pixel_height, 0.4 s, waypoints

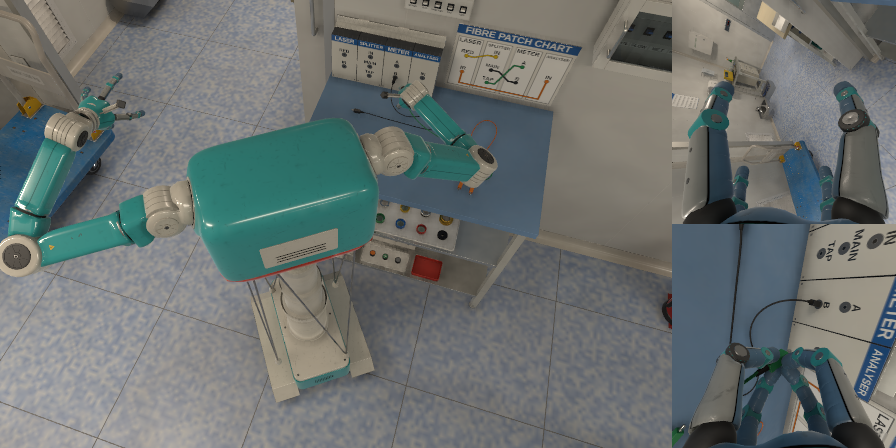R 242 1237 1204, 4 73 68, 75 -47 47, 7, tips 0 -15 120, 6 0 116, 0 5 115, -13 0 119. L -588 936 899, 11 47 88, 91 30 -27, 126, tips 0 73 123, 73 0 123, 0 -73 123, -73 0 123. Base. Camera 1364, -1 87 49, 100 1 0

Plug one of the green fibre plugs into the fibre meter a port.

R394082136500531501493t500507497i498500500m500498500r509499496 L113101428 B500500500
